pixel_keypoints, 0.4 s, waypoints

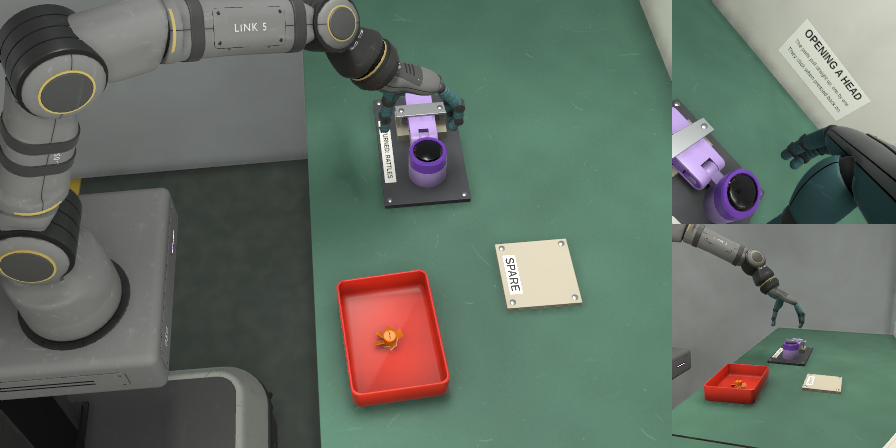R 109 -135 1158, 9 62 78, 99 -10 -4, 76, tips 12 -5 104, 18 83 105, 3 83 105. Camera 979, -7 -59 -80

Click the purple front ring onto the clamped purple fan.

R561232481529344482599334483t500501500i500499500m500500500
